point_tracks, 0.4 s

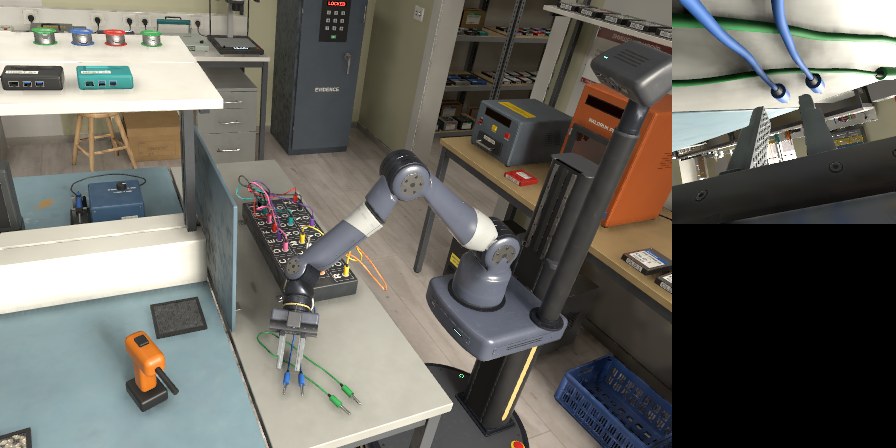R -107 318 1176, -11 91 -40, 99 12 1, 29. Base. Camera 924, 12 -85 -52
0: (295.0, 312.0, 1.224)
1: (276.6, 362.7, 1.176)
2: (298.4, 365.3, 1.176)
base: (0.000, 0.000, 0.000)

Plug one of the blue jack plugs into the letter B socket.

0: (294.1, 320.7, 1.223)
1: (275.6, 371.8, 1.175)
2: (297.4, 374.5, 1.175)
